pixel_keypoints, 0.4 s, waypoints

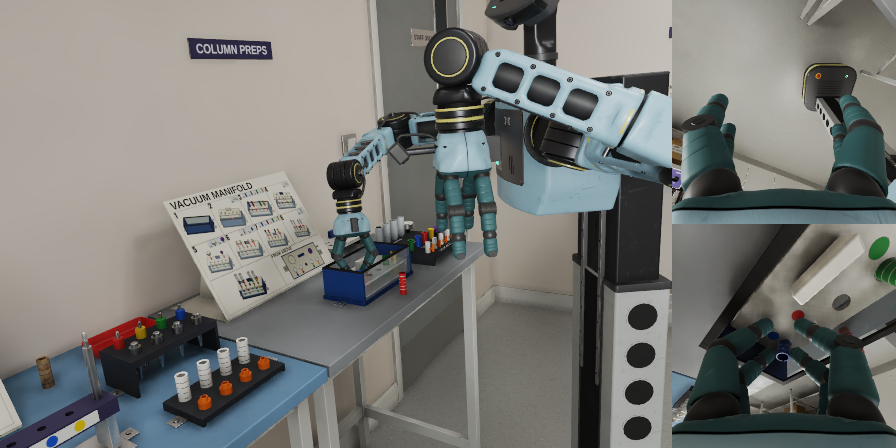R 48 106 1198, 12 99 6, 98 -13 14, 20, tips 19 -18 131, 19 18 131, -19 14 130, -19 -17 131. L 168 12 678, 10 97 23, 4 -24 97, 112, tips 19 66 131, 19 -66 131, -19 -66 131, -19 66 131. Base. Camera 451, -9 -97 -23

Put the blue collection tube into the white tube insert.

R513488499510567499530563499t500500500i500500500m500509501r500497500 L622375499 B500500500
